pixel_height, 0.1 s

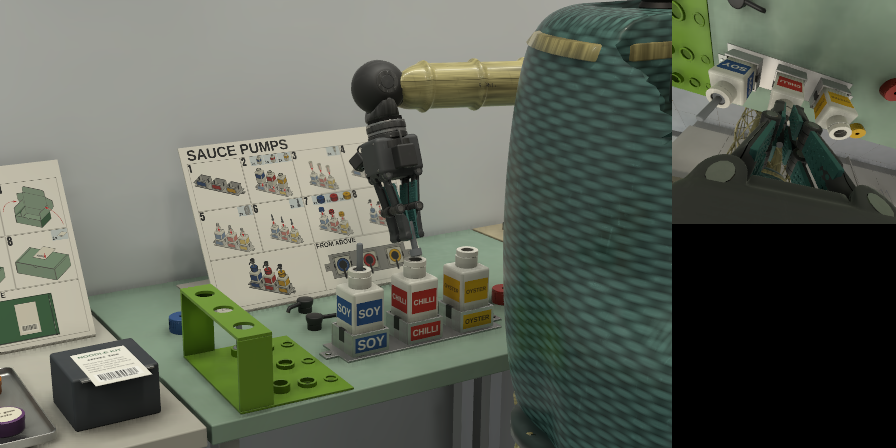R 105 487 1690, 18 93 -32, 87 0 49, 8. Camera 660, 0 27 96, 100 1 0

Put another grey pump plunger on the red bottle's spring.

R404231169500499500492
